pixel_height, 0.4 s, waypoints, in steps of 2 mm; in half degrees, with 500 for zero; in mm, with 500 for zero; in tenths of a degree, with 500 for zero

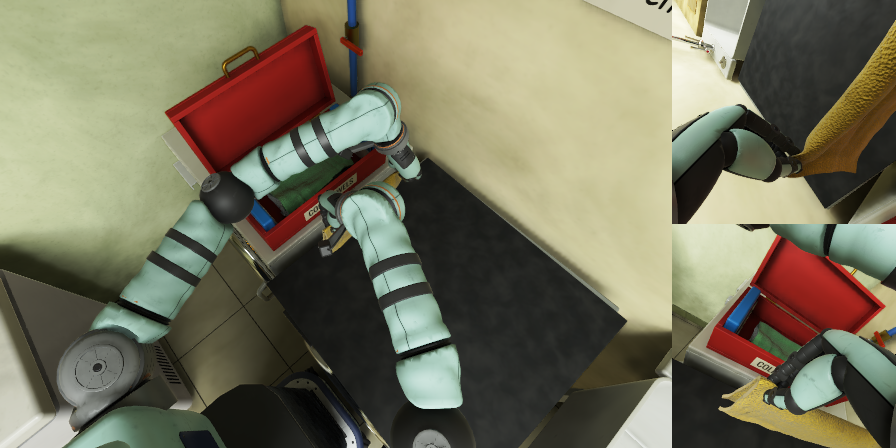R -53 615 298, -12 99 -7, -46 1 89, 2, tips 12 26 105, 18 41 105, 5 40 106. L 98 614 419, 3 88 48, -71 -31 63, 1, tips 13 -33 105, 19 -46 106, 4 -47 104. Base. Camera 1693, -6 90 43, 100 7 0

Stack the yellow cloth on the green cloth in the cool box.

R330223539500500500498t502516495i499492496m499494497 L401170540500500500499t501484494i498512495m500503498 B500547500
